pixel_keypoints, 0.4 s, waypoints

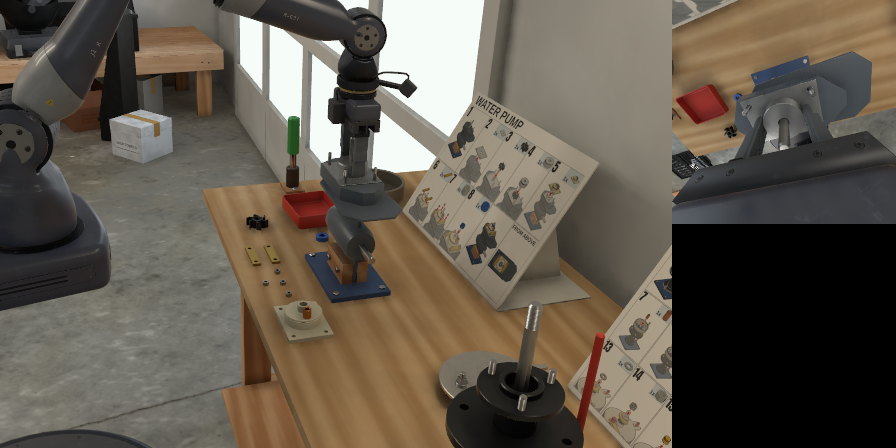R 28 -105 1320, -5 90 43, 31 43 -85, 52. Base. Camera 700, 4 -90 -43

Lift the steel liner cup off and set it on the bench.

R520302497510394494521413501 B500500500
